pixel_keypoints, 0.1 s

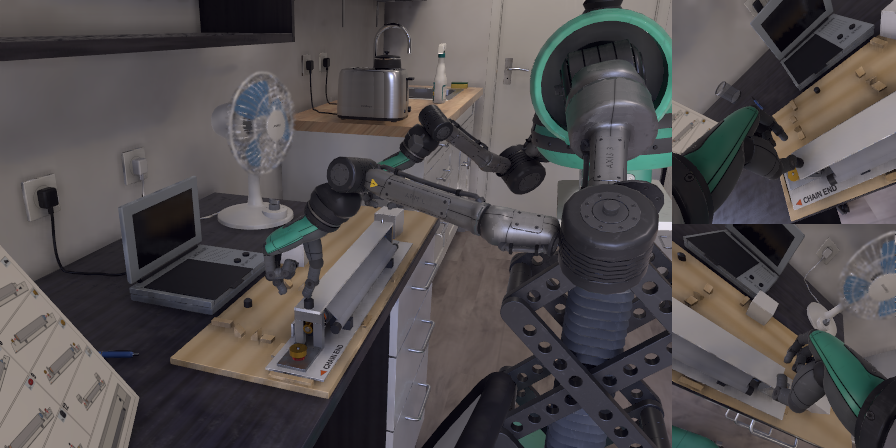R 105 -31 1271, 1 95 32, -94 -10 32, 9, tips 17 30 107, 18 65 108, 6 43 74, -10 40 66, -22 39 59. L -66 102 906, 1 95 32, 94 10 -32, 14, tips 16 -26 124, 15 -67 125, 6 -43 74, -10 -40 66, -22 -39 60. Base. Camera 511, 0 -94 -33

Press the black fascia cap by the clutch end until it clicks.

R545399499549478500540478498t500500501i499499500m500500500r500500500l501500500 L456497502468605503451602501t498499501i500500500m500500500r500500500l500500500 B500500500
